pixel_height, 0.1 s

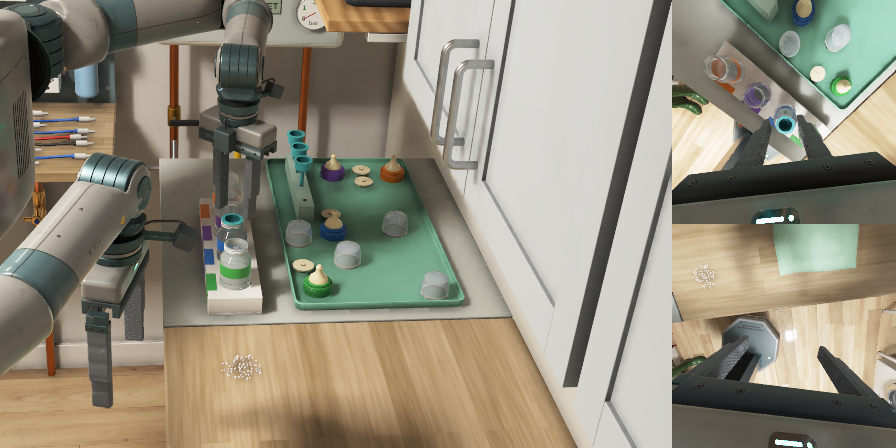R -212 869 1094, 0 100 0, -12 0 -99, 128. L -103 919 1607, 0 100 0, 84 0 -54, 49. Base. Camera 1052, 4 51 86, 100 -8 0

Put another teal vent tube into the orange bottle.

R118362183 L246186146 B500500500
